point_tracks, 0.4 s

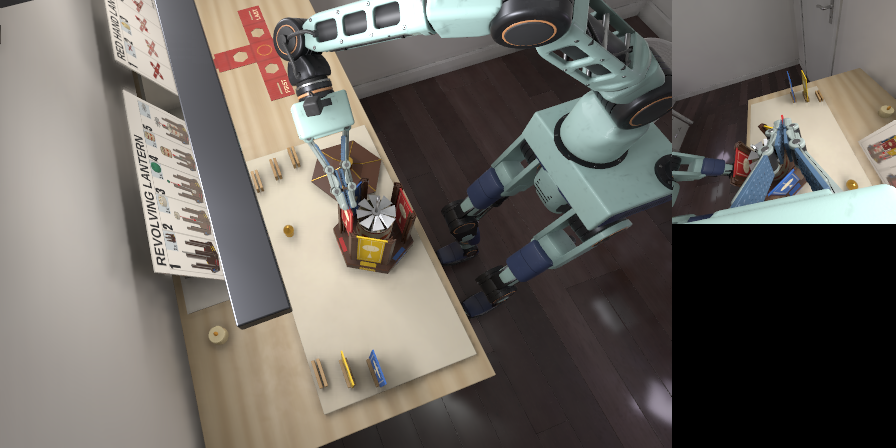R 19 -47 732, 28 93 22, -94 31 -11, 2. Base. Camera 893, -3 -42 -91
0: (326.2, 132.8, 0.706)
1: (350.7, 195.6, 0.733)
2: (339.5, 199.2, 0.731)
base: (0.000, 0.000, 0.000)

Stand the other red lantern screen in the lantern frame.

0: (327.7, 149.0, 0.751)
1: (350.3, 207.8, 0.778)
2: (340.6, 210.9, 0.775)
